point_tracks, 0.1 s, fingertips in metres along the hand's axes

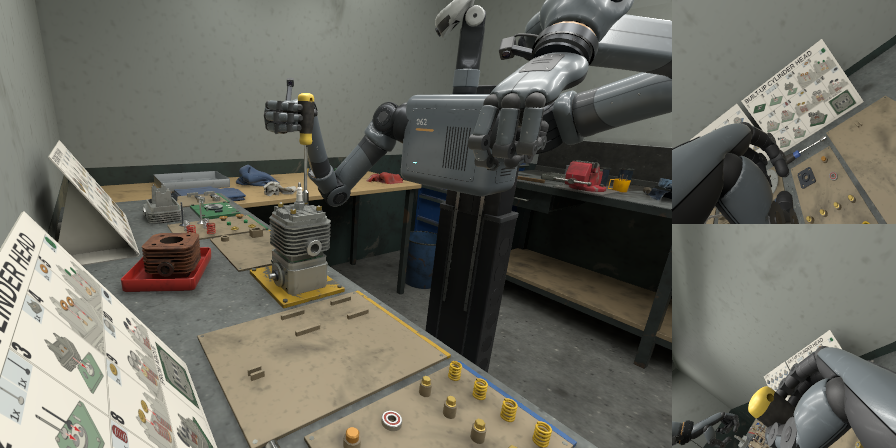R -69 -234 773, 75 22 -62, -66 19 -73, 25, tips 17 24 123, 25 66 125, 6 66 124, -14 65 121. L 201 -64 441, -3 96 29, 77 -16 62, 6, tips 17 -30 108, 25 -62 109, 6 -44 75, -13 -40 66. Base. Camera 379, 4 -95 -29
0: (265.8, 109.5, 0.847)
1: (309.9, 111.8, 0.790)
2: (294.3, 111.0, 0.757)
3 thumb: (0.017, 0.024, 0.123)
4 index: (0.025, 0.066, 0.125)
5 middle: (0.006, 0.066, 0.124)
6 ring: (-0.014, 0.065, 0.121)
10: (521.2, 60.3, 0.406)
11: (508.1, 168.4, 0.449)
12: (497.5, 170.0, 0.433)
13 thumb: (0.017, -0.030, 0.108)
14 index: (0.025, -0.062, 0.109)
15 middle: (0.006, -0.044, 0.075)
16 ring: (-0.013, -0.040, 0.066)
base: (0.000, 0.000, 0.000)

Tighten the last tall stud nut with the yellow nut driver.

0: (271.3, 109.9, 0.858)
1: (308.3, 112.2, 0.784)
2: (296.7, 111.8, 0.764)
3 thumb: (0.023, 0.069, 0.102)
4 index: (0.023, 0.040, 0.114)
5 middle: (0.006, 0.052, 0.119)
6 ring: (-0.016, 0.060, 0.120)
10: (521.1, 60.3, 0.406)
11: (508.0, 168.4, 0.449)
12: (497.5, 169.9, 0.433)
13 thumb: (0.017, -0.031, 0.108)
15 middle: (0.006, -0.043, 0.074)
